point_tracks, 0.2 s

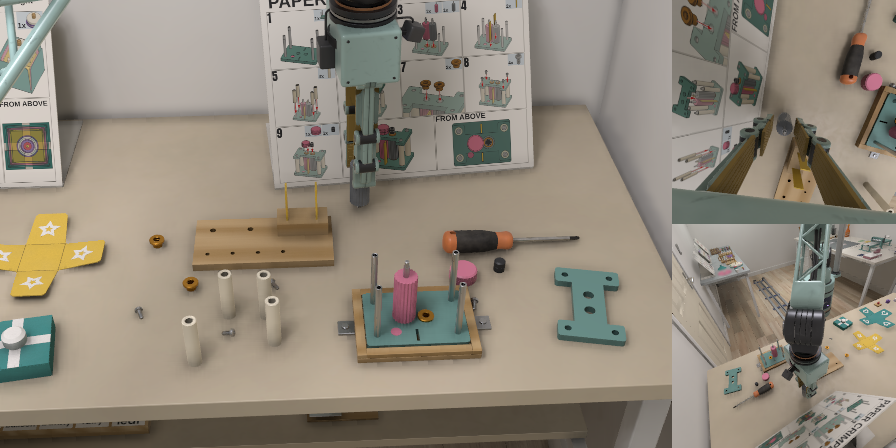R 36 -92 1355, 0 78 63, 18 62 -77, 42. Base. Camera 869, 0 -77 -63
0: (360.7, 90.8, 1.280)
1: (355.5, 149.4, 1.379)
2: (363.8, 173.2, 1.331)
base: (0.000, 0.000, 0.000)

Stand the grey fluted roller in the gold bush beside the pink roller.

0: (360.5, 90.9, 1.279)
1: (355.1, 149.1, 1.379)
2: (363.5, 173.3, 1.331)
